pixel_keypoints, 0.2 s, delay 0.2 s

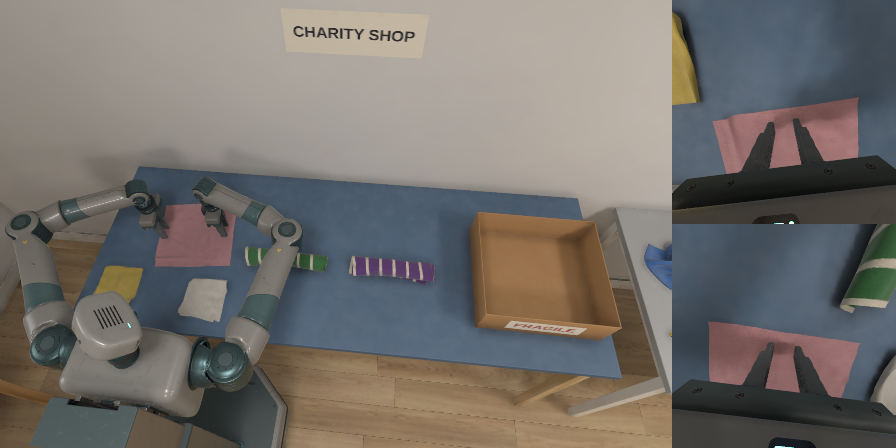R -441 20 1642, 2 53 85, 3 85 -53, 37. L -675 29 1642, 2 53 85, -4 -85 53, 34. Base. Camera 2245, -2 -53 -85

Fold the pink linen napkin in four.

R381484508390500507388518508 L320487508332504508329521508 B500500500
